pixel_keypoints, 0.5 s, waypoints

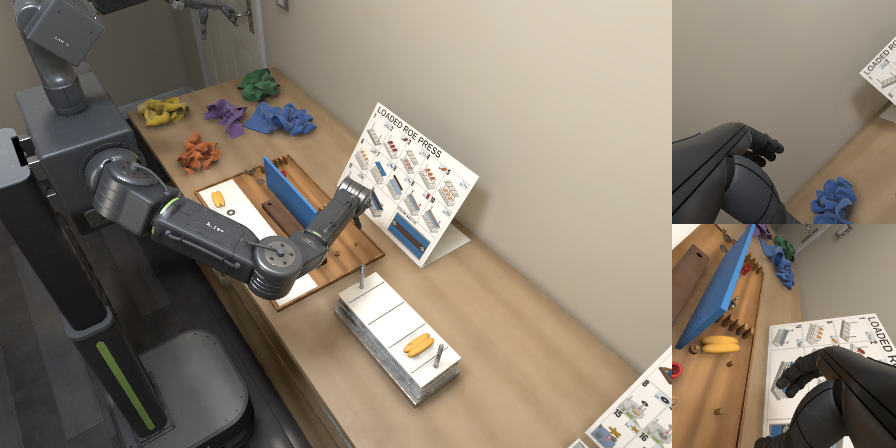R 57 -19 1331, 23 64 73, -9 -74 67, 48, tips 13 9 105, 20 70 106, 5 69 105, -8 34 55, -18 32 50. L -333 -556 1430, 17 62 76, -86 47 -19, 81, tips 13 10 103, 18 -89 104, 3 -90 105, -11 -90 102, -24 -88 86. Base. Camera 1082, 0 -70 -71

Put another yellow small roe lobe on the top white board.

R490439551506485564491468550t500500500i500500500m500501500r500500500l500500500 L368150500 B500500500
